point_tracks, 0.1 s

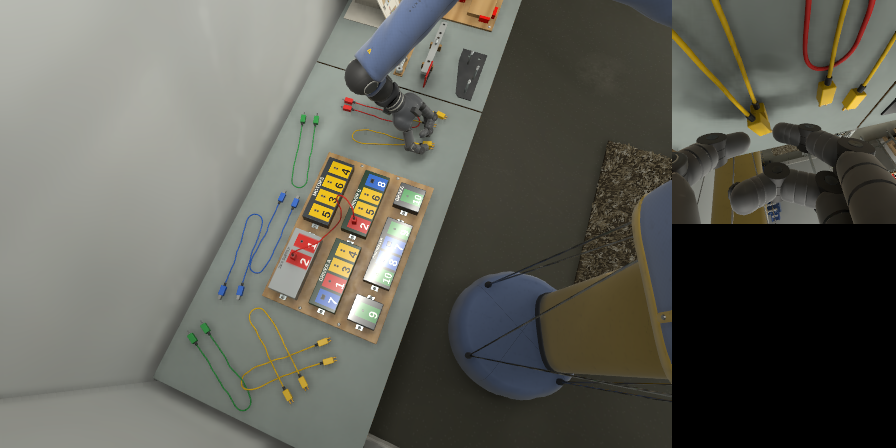R 299 -282 1246, 70 34 63, 43 -90 1, 10, tips 0 -47 168, 15 -2 166, -15 -26 118. Base. Camera 2005, -5 -32 -95
0: (408.2, 113.2, 1.170)
1: (428.3, 137.4, 1.245)
2: (432.5, 128.6, 1.246)
3: (0.000, -0.047, 0.168)
4: (0.015, -0.002, 0.166)
5: (-0.015, -0.026, 0.118)
base: (0.000, 0.000, 0.000)

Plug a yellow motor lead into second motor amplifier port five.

0: (408.2, 112.6, 1.166)
1: (428.6, 136.6, 1.242)
2: (432.6, 128.3, 1.242)
4: (0.015, -0.007, 0.164)
5: (-0.015, -0.025, 0.118)
